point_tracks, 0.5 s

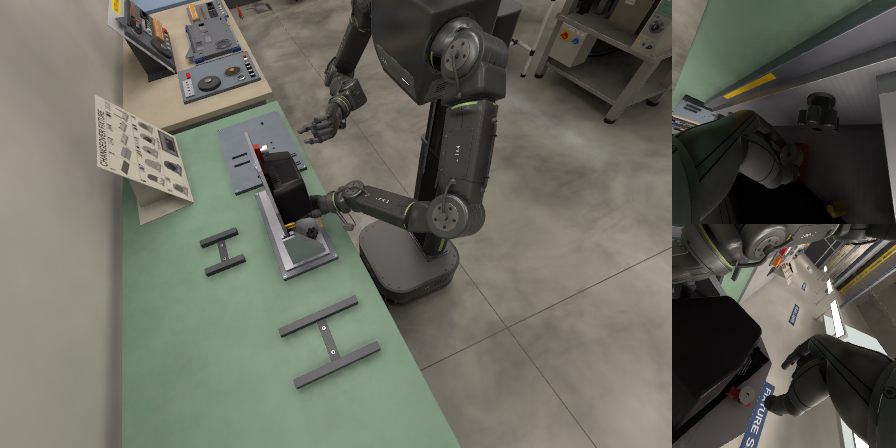R -80 -228 809, -92 36 -13, 36 66 -66, 26, tips 13 13 104, 12 66 105, 6 36 62, -8 34 55, -18 33 50. L -124 -18 932, -93 32 -20, 24 10 -97, 12, tips 12 -22 104, 12 -58 105, 5 -36 61, -9 -34 54, -18 -33 49. Base. Camera 1701, -11 -57 -82
0: (346.7, 120.0, 0.825)
1: (301.6, 130.6, 0.824)
2: (306.8, 139.1, 0.794)
3: (0.013, 0.013, 0.104)
4: (0.012, 0.066, 0.105)
5: (0.006, 0.036, 0.062)
6: (-0.008, 0.034, 0.055)
7: (-0.018, 0.033, 0.050)
10: (330.8, 204.5, 0.956)
11: (294.0, 217.3, 0.916)
12: (292.8, 216.5, 0.948)
13: (0.012, -0.022, 0.104)
14: (0.012, -0.058, 0.105)
15: (0.005, -0.036, 0.061)
16: (-0.009, -0.034, 0.054)
17: (-0.018, -0.033, 0.049)
base: (0.000, 0.000, 0.000)

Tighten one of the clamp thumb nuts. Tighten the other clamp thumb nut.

0: (346.6, 119.9, 0.825)
1: (301.5, 130.5, 0.824)
2: (306.7, 139.0, 0.794)
3: (0.013, 0.012, 0.105)
4: (0.013, 0.067, 0.105)
7: (-0.018, 0.033, 0.049)
10: (331.3, 205.6, 0.956)
11: (294.2, 218.3, 0.922)
12: (293.6, 218.2, 0.942)
13: (0.018, -0.062, 0.081)
14: (0.021, -0.016, 0.079)
15: (0.005, -0.036, 0.057)
16: (-0.009, -0.034, 0.051)
17: (-0.018, -0.033, 0.045)
